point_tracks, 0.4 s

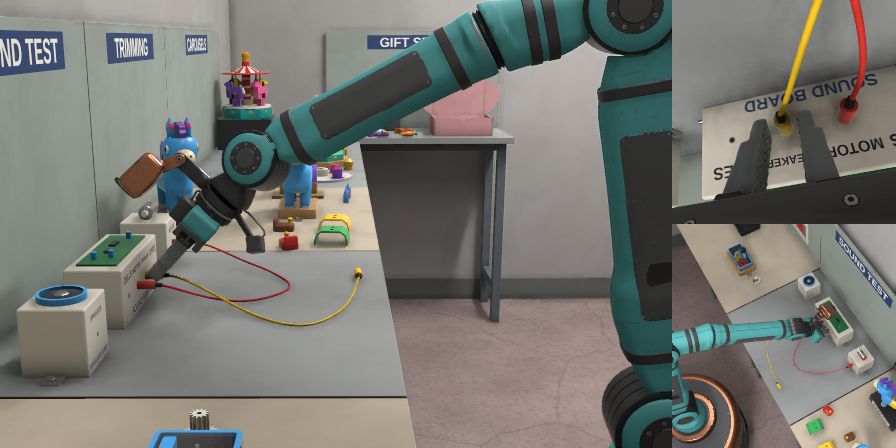R -267 68 1223, -68 72 17, -1 22 -98, 24. Camera 389, 0 -97 -22
0: (210.2, 210.8, 1.203)
1: (161.8, 263.9, 1.244)
2: (155.5, 271.7, 1.202)

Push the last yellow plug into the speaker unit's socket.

0: (228.7, 191.1, 1.195)
1: (181.4, 244.3, 1.242)
2: (173.6, 251.5, 1.199)
